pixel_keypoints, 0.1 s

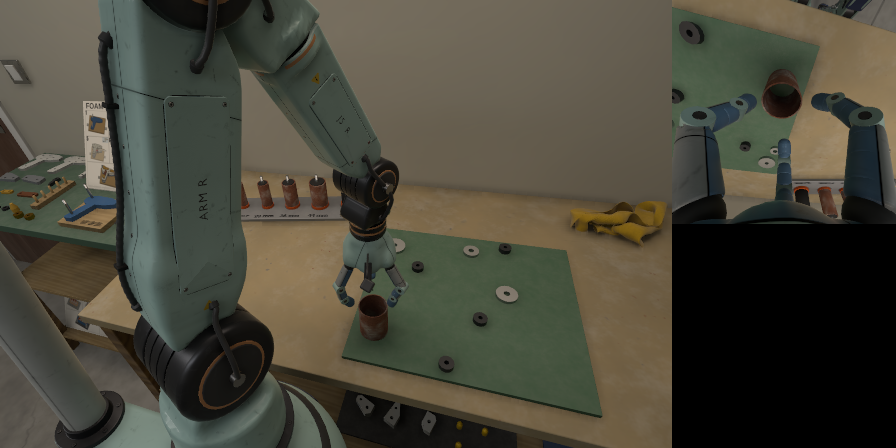R 66 126 712, 9 77 63, -82 -30 49, 71, tips 0 -43 146, 38 22 146, -38 22 146. Base. Camera 664, -9 -78 -62

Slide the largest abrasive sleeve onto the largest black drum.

R532531495555615496517588493t500500500i500500500m500500500 B500500500
